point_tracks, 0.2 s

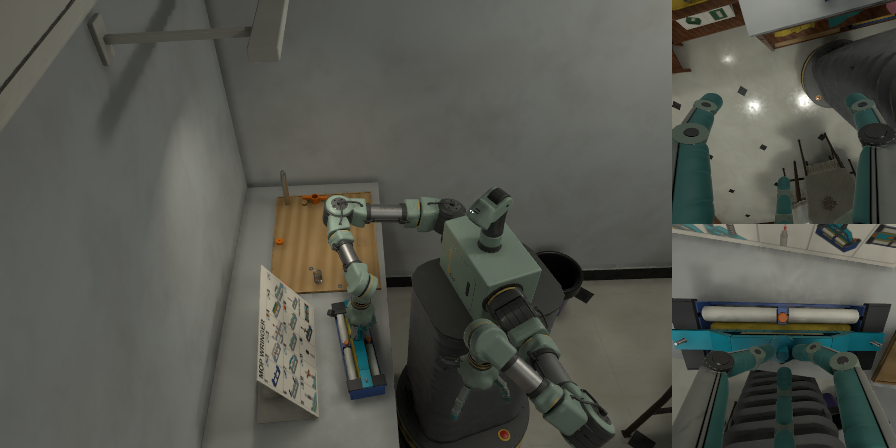R 70 342 1765, -3 69 72, 33 -68 66, 23, tips 0 -21 145, 17 10 146, -16 10 145. L 346 424 1380, 6 70 71, -30 -66 68, 142, tips 0 82 147, 71 -41 147, -71 -41 147. Base. Camera 1624, -6 -70 -71
0: (359.0, 307.3, 1.678)
1: (354.6, 334.2, 1.750)
2: (358.6, 323.4, 1.779)
3: (0.000, -0.021, 0.145)
4: (0.017, 0.010, 0.146)
5: (-0.016, 0.010, 0.145)
10: (477.8, 365.9, 1.295)
11: (457.2, 363.4, 1.436)
12: (487.7, 419.5, 1.325)
13: (0.000, 0.082, 0.147)
14: (0.071, -0.041, 0.147)
15: (-0.071, -0.041, 0.147)
base: (0.000, 0.000, 0.000)

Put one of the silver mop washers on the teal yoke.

0: (353.9, 294.3, 1.676)
1: (348.8, 323.0, 1.745)
2: (355.8, 309.8, 1.780)
3: (0.000, -0.029, 0.146)
4: (0.025, 0.014, 0.147)
5: (-0.024, 0.014, 0.147)
10: (477.8, 365.8, 1.295)
11: (457.1, 363.5, 1.436)
12: (487.6, 419.5, 1.325)
